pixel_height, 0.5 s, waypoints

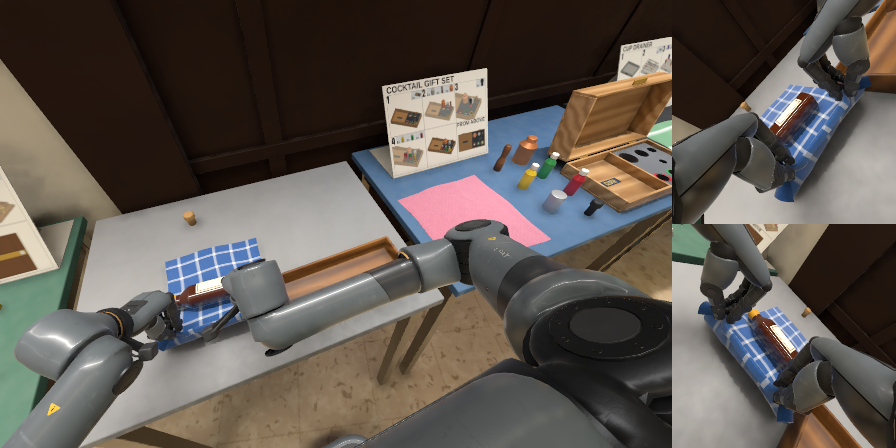R -192 575 286, 1 100 -2, -64 3 77, 0, tips 17 36 124, 24 51 125, 6 51 126, -13 48 121. L -332 576 238, 2 100 -2, 0 -2 -100, 0, tips 16 -35 124, 24 -51 125, 6 -48 125, -13 -48 121. Base. Camera 646, 0 74 67, 100 0 0

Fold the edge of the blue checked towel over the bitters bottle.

R241270093482500493500t507543476i498473486m500485492r500500500 L166291093482501494500t507459478i498526486m500512493r500499500 B500500500
